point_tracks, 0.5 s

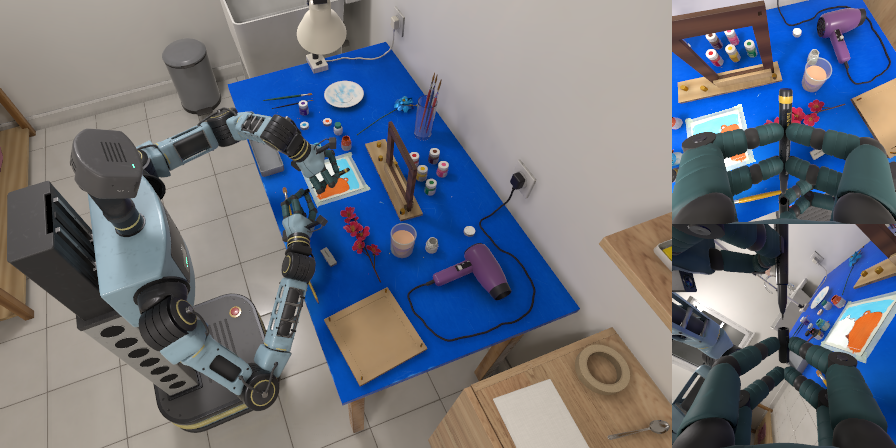R -103 -73 1281, -4 -83 56, 60 43 67, 6, tips 19 -11 131, 19 11 131, -19 6 130, -19 -6 130. L -2 -120 1235, 61 43 67, 4 83 -56, 1, tips 19 9 107, 19 -8 107, -19 -8 107, -19 9 107. Base. Camera 1185, -5 -56 -83
0: (297.8, 232.8, 1.214)
1: (295.1, 194.4, 1.272)
2: (301.2, 198.8, 1.290)
3: (0.019, -0.011, 0.131)
4: (0.019, 0.011, 0.131)
5: (-0.019, 0.006, 0.130)
6: (-0.019, -0.006, 0.130)
10: (305.2, 154.8, 1.155)
11: (334.3, 181.4, 1.229)
12: (334.0, 175.3, 1.241)
13: (0.019, 0.009, 0.107)
14: (0.019, -0.008, 0.107)
15: (-0.019, -0.008, 0.107)
16: (-0.019, 0.009, 0.107)
base: (0.000, 0.000, 0.000)

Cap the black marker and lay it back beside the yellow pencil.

0: (301.7, 231.0, 1.207)
1: (299.5, 193.1, 1.267)
2: (304.2, 196.5, 1.281)
3: (0.019, -0.005, 0.129)
4: (0.021, -0.001, 0.126)
5: (-0.019, -0.003, 0.126)
6: (-0.019, 0.003, 0.125)
10: (305.2, 154.8, 1.155)
11: (334.3, 181.2, 1.230)
12: (334.0, 175.5, 1.241)
13: (0.019, -0.001, 0.100)
14: (0.019, 0.006, 0.093)
15: (-0.019, 0.007, 0.093)
16: (-0.019, -0.006, 0.095)
